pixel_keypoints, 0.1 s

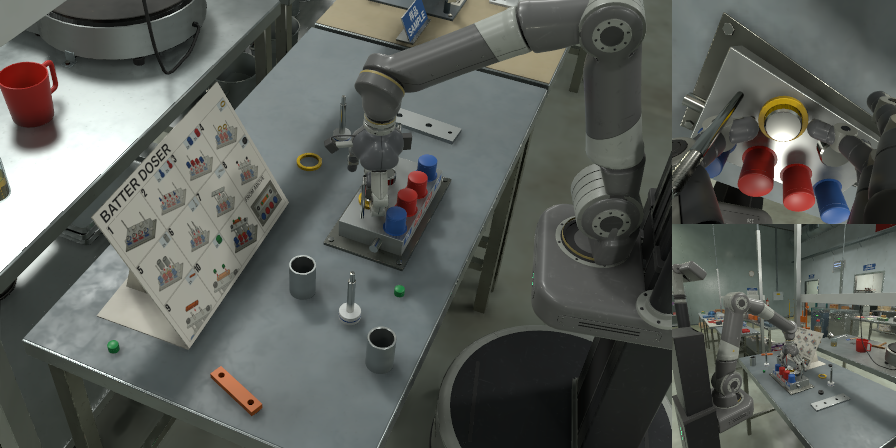R 74 -60 1704, -4 71 71, -10 -71 70, 49, tips 0 -38 161, 30 95 176, 0 35 166, -30 95 175. Base. Camera 2017, 3 -72 -69

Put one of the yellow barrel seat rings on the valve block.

R540380495538468494533430497t500498504i500504498m500501503r500504498
